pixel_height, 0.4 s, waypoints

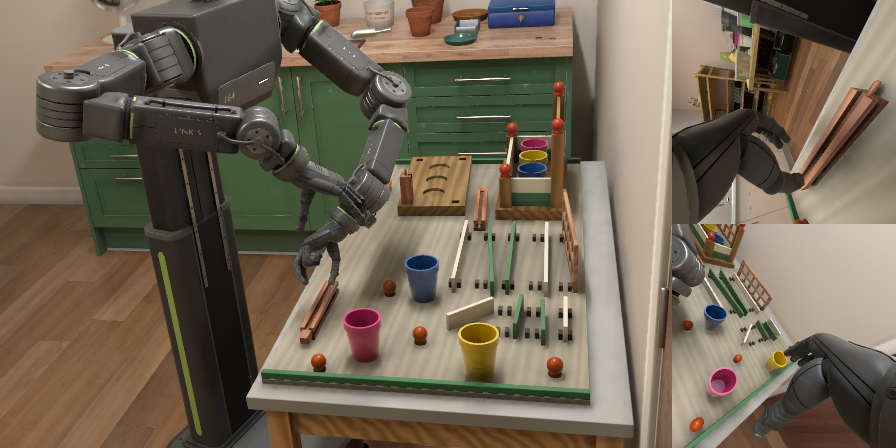R -70 591 1269, 0 100 0, 99 0 16, 81, tips 13 -10 103, 18 89 104, 3 90 105, -11 90 102, -24 88 86. L -119 814 1477, -13 81 -57, 98 1 -21, 42, tips 12 -12 104, 19 -66 105, 5 -67 106, -8 -34 55, -18 -33 50. Base. Camera 910, -4 43 90, 99 10 0

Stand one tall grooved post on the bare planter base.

R329220319 L319305033495506501499t500500500r500500500l500500500 B500500500
